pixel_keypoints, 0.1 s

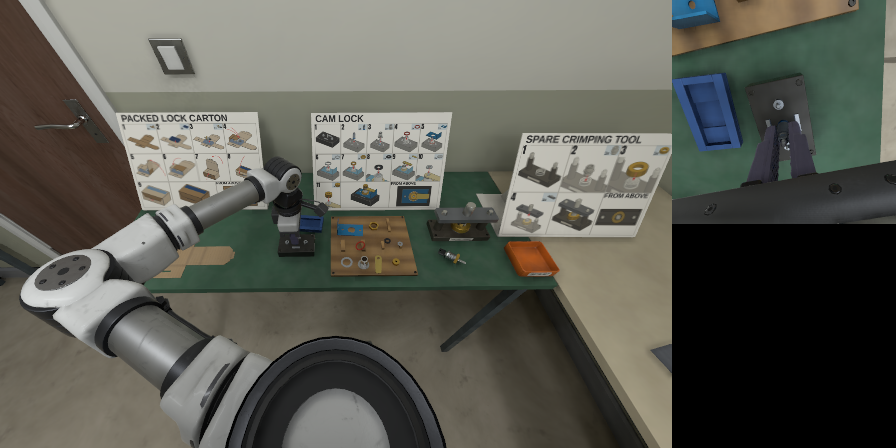R -116 38 725, 0 65 76, 3 76 -65, 12. Base. Head 0 50. Camera 632, 0 -64 -77

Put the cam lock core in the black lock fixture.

R453474496459508503458527490 B500500500
